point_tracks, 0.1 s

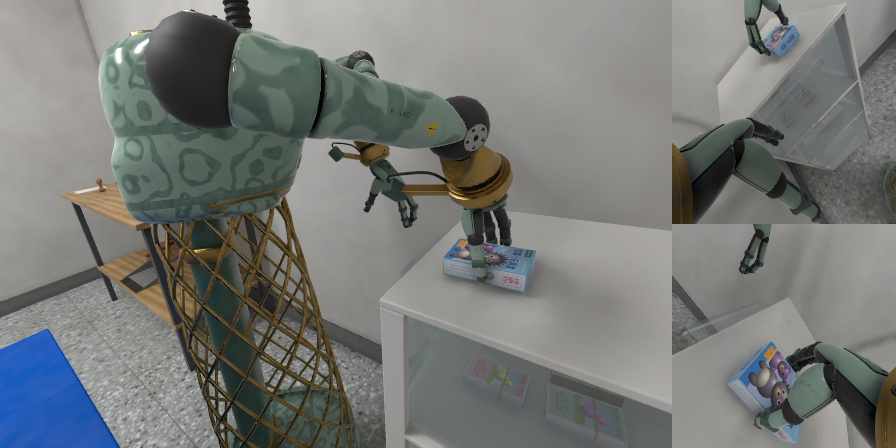R 200 45 406, 23 94 25, 62 -34 71, 62, tips 13 2 105, 18 76 105, 3 77 105. L 108 -19 663, -5 89 46, -78 -32 54, 81, tips 13 10 103, 18 -89 104, 3 -90 105. Camera 446, -9 -93 -36
0: (478.1, 167.1, 0.376)
1: (479.3, 271.8, 0.377)
2: (496.3, 245.5, 0.435)
3: (0.013, 0.002, 0.105)
4: (0.018, 0.076, 0.105)
5: (0.003, 0.077, 0.105)
10: (393.3, 159.0, 0.608)
11: (366.1, 207.3, 0.690)
12: (407.1, 221.7, 0.636)
13: (0.013, 0.010, 0.103)
14: (0.018, -0.089, 0.104)
15: (0.003, -0.090, 0.105)

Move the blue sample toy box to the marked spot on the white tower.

0: (477.9, 172.7, 0.378)
1: (480.2, 274.2, 0.384)
2: (494.2, 252.4, 0.432)
3: (0.013, 0.021, 0.104)
4: (0.017, 0.064, 0.106)
5: (0.003, 0.071, 0.104)
10: (393.9, 159.2, 0.609)
11: (366.6, 207.3, 0.691)
12: (407.6, 221.7, 0.637)
